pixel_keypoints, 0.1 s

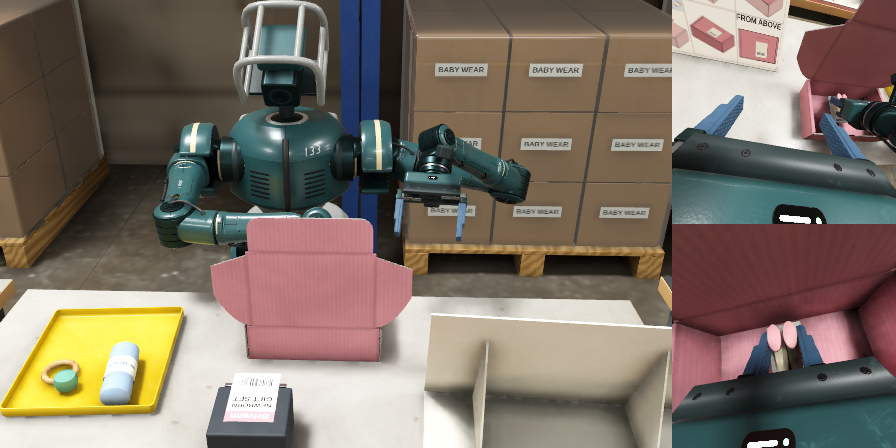R -39 203 1342, -3 96 -29, -100 -1 5, 35. L 178 15 1376, -14 89 -44, -98 -7 17, 107. Base. Camera 827, -1 -89 -45

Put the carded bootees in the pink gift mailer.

R480573504501666505456665505 L596431500
